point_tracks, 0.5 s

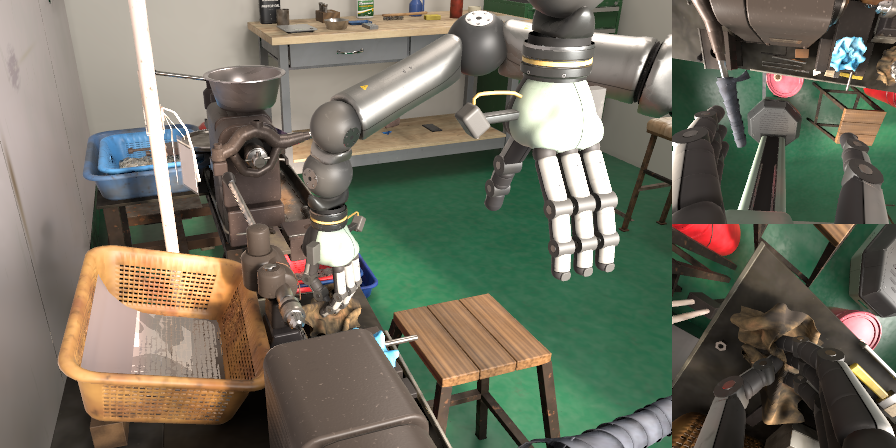R -8 132 1033, 2 90 43, 86 21 -48, 0, tips 0 -9 145, 23 0 145, 0 8 148, -23 -1 145. L 196 0 602, 2 90 43, -31 -40 86, 126, tips 0 76 145, 23 -74 147, 0 -74 147, -23 -74 147. Camera 1342, -2 -90 -43
0: (328.4, 237.7, 0.982)
1: (325.1, 299.4, 1.038)
2: (335.1, 302.6, 1.029)
3: (0.000, -0.009, 0.145)
4: (0.023, 0.000, 0.145)
5: (0.000, 0.008, 0.148)
6: (-0.023, -0.001, 0.145)
10: (549.7, 103.4, 0.551)
11: (494.5, 196.6, 0.665)
12: (582.4, 256.6, 0.539)
13: (0.000, 0.076, 0.145)
14: (0.023, -0.074, 0.147)
15: (0.000, -0.074, 0.147)
16: (-0.023, -0.074, 0.147)

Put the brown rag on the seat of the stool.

0: (357.6, 192.2, 0.988)
1: (352.7, 256.1, 1.044)
2: (363.0, 258.8, 1.034)
3: (0.000, -0.002, 0.142)
5: (0.000, 0.000, 0.145)
10: (551.2, 103.0, 0.550)
11: (495.4, 196.2, 0.665)
12: (583.7, 256.3, 0.539)
